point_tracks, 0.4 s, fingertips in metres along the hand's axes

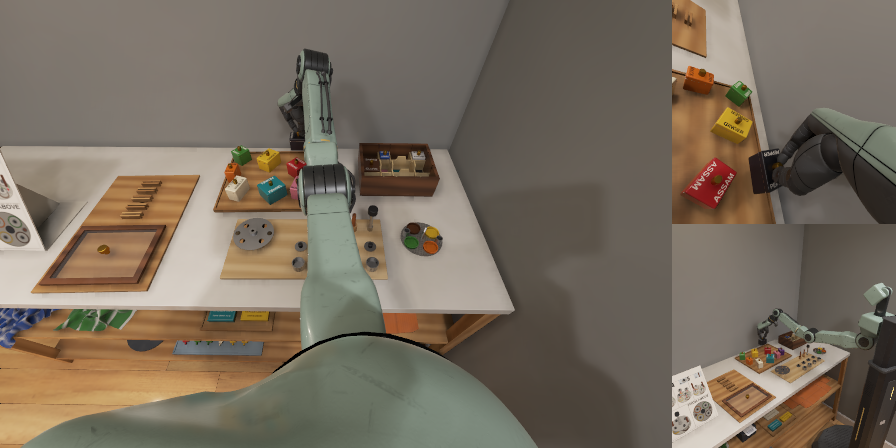R -127 -318 875, 12 51 85, -71 -55 44, 0, tips 19 43 148, 22 69 150, 8 52 78, -13 46 75. Base. Head 20 52. Camera 624, 0 -62 -78
0: (287.6, 95.8, 0.773)
1: (299.3, 130.0, 0.871)
2: (295.5, 127.6, 0.880)
3 thumb: (0.019, 0.043, 0.148)
4 index: (0.022, 0.069, 0.150)
5 middle: (0.008, 0.052, 0.078)
6 ring: (-0.013, 0.046, 0.075)
base: (0.000, 0.000, 0.000)
head: (0.357, 0.899)

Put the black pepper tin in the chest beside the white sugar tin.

0: (309.1, 77.4, 0.724)
1: (319.4, 116.9, 0.818)
2: (316.5, 114.0, 0.829)
3 thumb: (0.021, 0.060, 0.143)
4 index: (0.024, 0.051, 0.144)
6 ring: (-0.013, 0.046, 0.074)
head: (0.355, 0.899)
